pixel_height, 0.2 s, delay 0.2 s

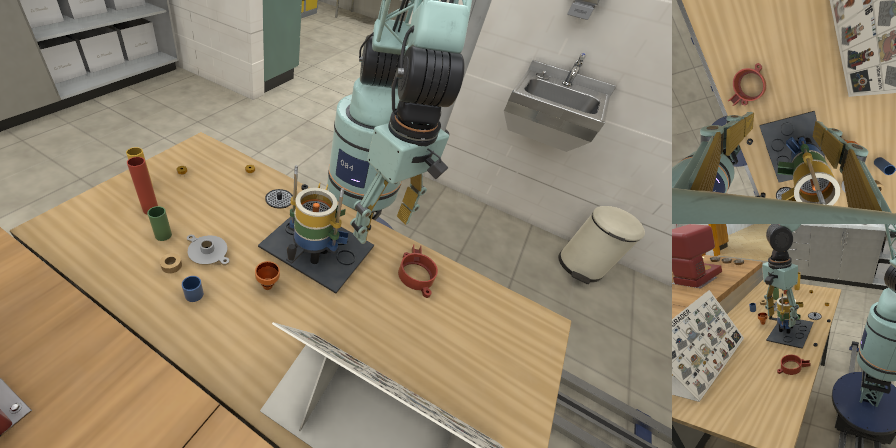R 174 578 603, -2 100 2, -83 0 -56, 116. Base. Camera 774, 8 70 71, 99 -11 0

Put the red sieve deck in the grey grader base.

R418240140499500497500 B500500500
